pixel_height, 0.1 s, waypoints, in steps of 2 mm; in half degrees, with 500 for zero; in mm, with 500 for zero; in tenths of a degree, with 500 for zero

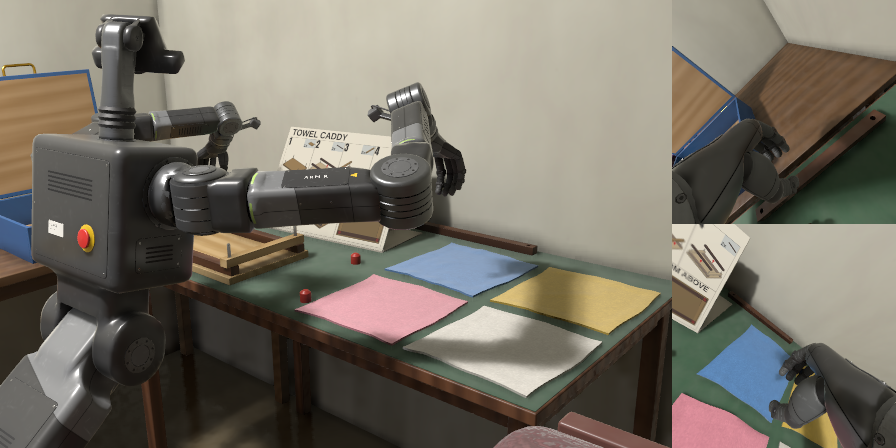R 195 376 1470, 0 100 0, 68 0 73, 39, tips 15 20 124, 21 74 125, 4 74 125, -13 74 122, -28 76 109. L -354 469 2006, 0 100 0, 63 0 -77, 37, tips 15 -21 125, 21 -73 125, 4 -73 125, -12 -74 121, -27 -75 109. Base. Camera 1349, -1 29 96, 100 3 0

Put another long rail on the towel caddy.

R432190487500500501499t500500500i500500500m500500500r500500500l500500500 L220198414500487500501t500501500m500500500r499500500l500500500
